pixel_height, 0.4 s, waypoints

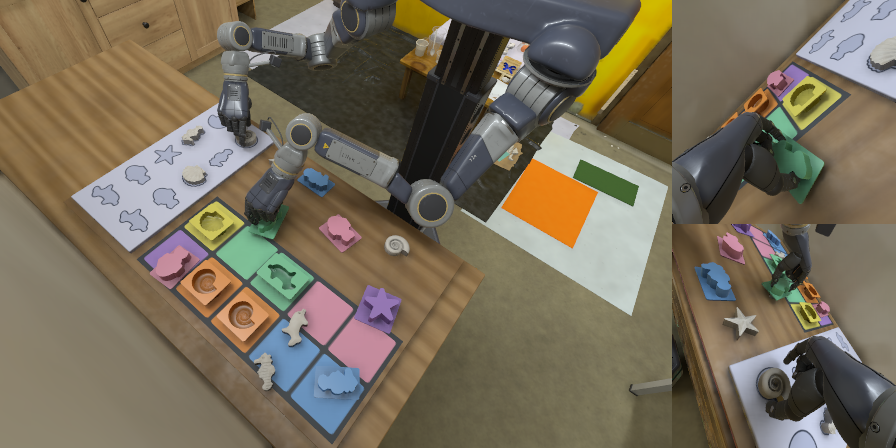R -208 727 752, 0 100 0, -4 0 -100, 43, tips 15 7 124, 15 86 125, 6 44 74, -10 40 66, -22 39 60. L -125 734 489, 0 100 0, 72 0 69, 32, tips 15 -14 124, 15 -78 125, 6 -43 67, -10 -40 59, -21 -40 54. Base. Camera 783, 5 84 53, 100 -6 0

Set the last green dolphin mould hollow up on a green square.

R241124102492504485511t500491500i500509500m500500500r500500500l500500500 L262203097515493507485t501485498i501515498m500499496r500499498l500499499
